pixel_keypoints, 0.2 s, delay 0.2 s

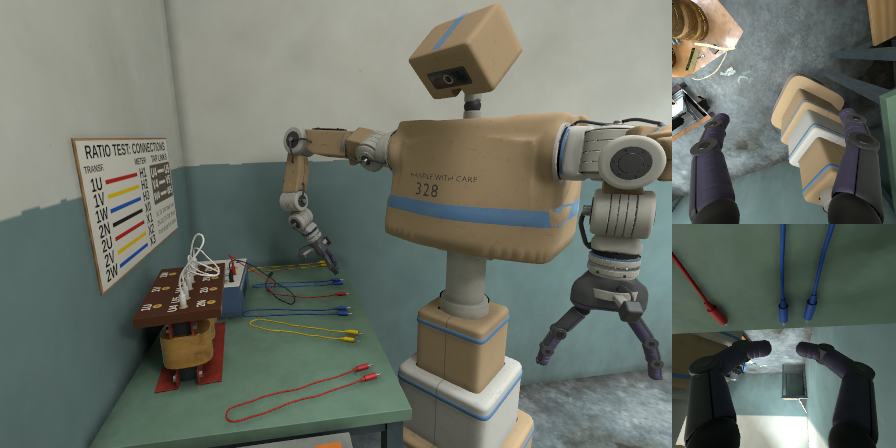R 8 171 1334, 56 80 21, -1 -24 97, 25, tips 0 -21 130, 0 21 131. L 400 213 563, 3 97 24, -96 -4 28, 126, tips 0 75 146, 0 -74 147. Base. Camera 531, -3 -97 -23

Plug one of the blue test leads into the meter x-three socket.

R484531500503572505502567497i500500500 L770598500 B500500500
